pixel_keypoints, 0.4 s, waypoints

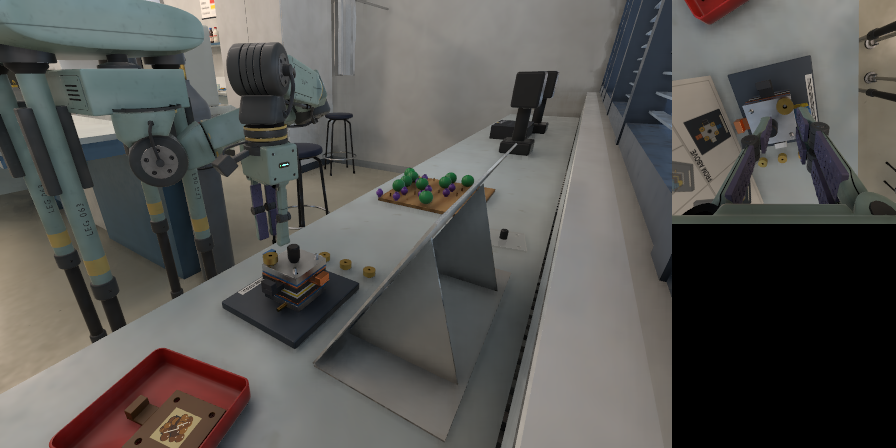R -102 11 559, 1 91 42, -67 -30 68, 31. Base. Camera 386, -1 -91 -42

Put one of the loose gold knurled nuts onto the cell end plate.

R486400627498500615479487616 B500500500
